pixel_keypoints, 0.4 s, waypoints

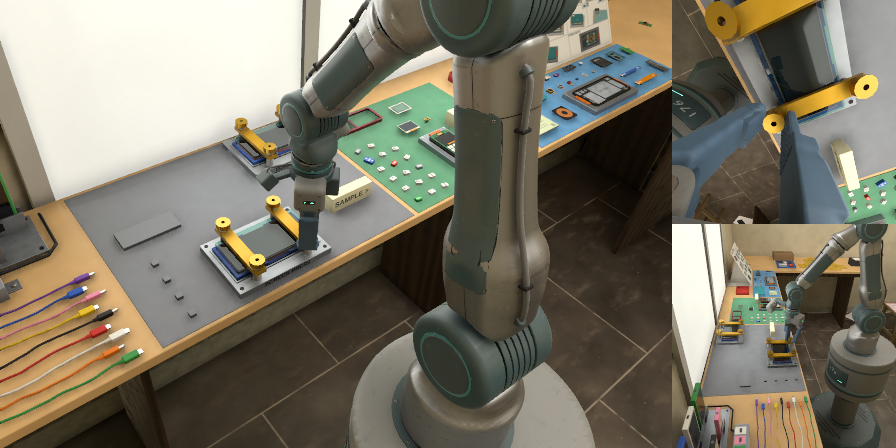R -47 10 1014, -6 69 72, 2 -72 69, 24. Base. Camera 760, 6 -73 -68

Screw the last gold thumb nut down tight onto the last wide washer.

R475431500470518504481499495
